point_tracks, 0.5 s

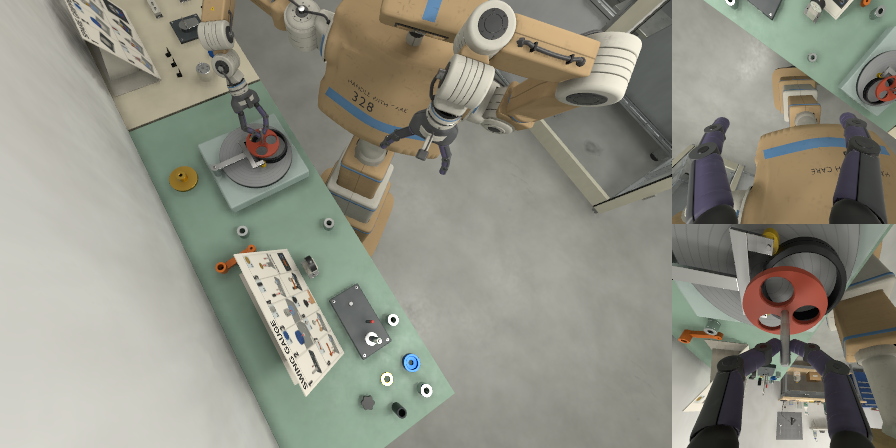R -263 -318 1071, 25 65 72, 77 -58 27, 6, tips 0 -10 146, 0 13 146. L 180 -155 711, -9 29 95, -91 -41 4, 126, tips 0 75 146, 0 -74 147. Base. Camera 1144, 10 -29 -95
0: (243.3, 98.8, 0.985)
1: (256.0, 133.3, 1.068)
2: (262.3, 129.5, 1.075)
3: (0.000, -0.010, 0.146)
4: (0.000, 0.013, 0.146)
10: (434.0, 124.8, 0.596)
11: (384.1, 143.1, 0.713)
12: (442.6, 168.7, 0.708)
13: (0.000, 0.075, 0.146)
14: (0.000, -0.074, 0.147)
base: (0.000, 0.000, 0.000)

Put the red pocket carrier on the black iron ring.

0: (248.9, 98.5, 1.007)
1: (262.3, 131.6, 1.091)
2: (266.9, 128.7, 1.096)
3: (0.000, 0.002, 0.141)
4: (0.000, -0.006, 0.138)
10: (433.8, 125.1, 0.596)
11: (383.9, 143.4, 0.713)
12: (442.3, 169.0, 0.708)
